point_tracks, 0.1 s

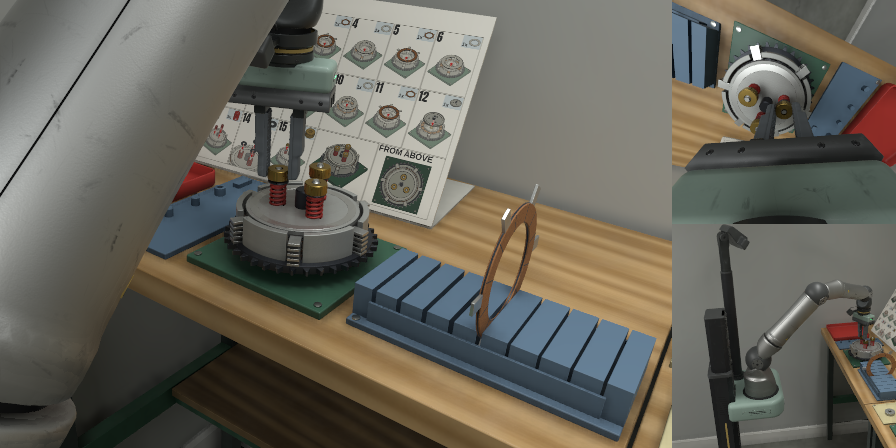R -64 -66 745, -7 90 43, -99 -12 9, 23. Camera 372, 7 -90 -43
0: (282.1, 57.8, 0.693)
1: (296.9, 167.0, 0.743)
2: (259.3, 162.7, 0.747)

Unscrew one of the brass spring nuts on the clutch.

0: (282.1, 57.9, 0.693)
1: (303.5, 167.8, 0.742)
2: (252.9, 162.0, 0.747)
